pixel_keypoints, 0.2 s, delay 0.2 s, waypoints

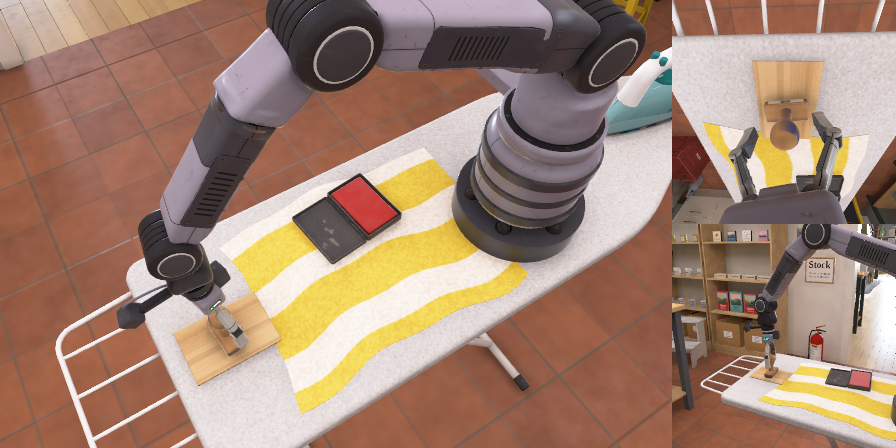R -155 133 786, 12 56 82, -72 -52 46, 69. Camera 1658, 0 -57 -82

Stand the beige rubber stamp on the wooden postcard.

R331520388388630399344568405
